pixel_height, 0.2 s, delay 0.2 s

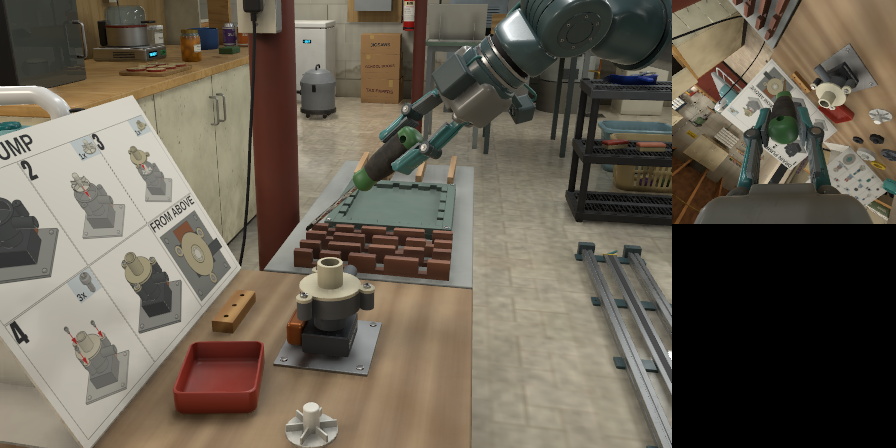R 76 176 727, -66 69 30, 29 60 -74, 32. Base. Camera 407, 0 35 94, 100 0 0

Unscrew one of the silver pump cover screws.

R369104283444560484468 B500500500
